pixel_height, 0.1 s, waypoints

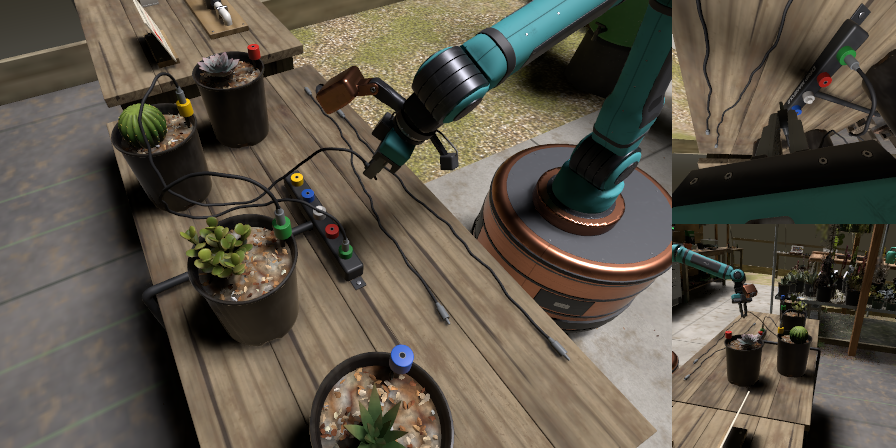R 62 531 563, -43 88 18, -40 0 -92, 12. Camera 685, -1 78 63, 100 1 0

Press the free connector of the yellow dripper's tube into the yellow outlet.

R351154160510495526488
